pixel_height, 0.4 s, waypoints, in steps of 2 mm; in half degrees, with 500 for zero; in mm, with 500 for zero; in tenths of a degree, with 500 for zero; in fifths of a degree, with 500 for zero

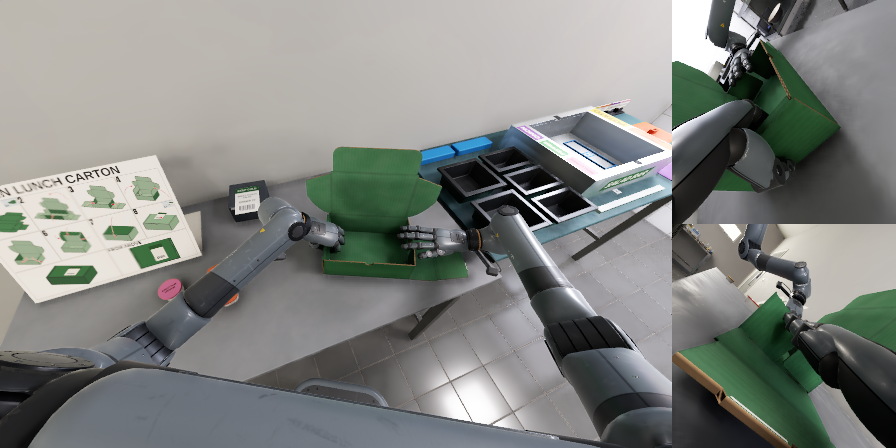R 256 643 391, -59 79 15, -80 -60 -2, 25, tips 58 103 74, 33 137 103, 6 153 101, -22 144 98. L -27 620 393, 3 97 25, -100 2 2, 11, tips 17 -36 121, 25 -62 123, 6 -64 123, -15 -71 120. Base. Head 8 52. Camera 1446, 0 79 61, 100 0 0

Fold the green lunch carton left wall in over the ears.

R418256393501499493501t500501500i500502498m500499501r501498501 L326247414500501498489t502484495i499510498m500504499r500502500
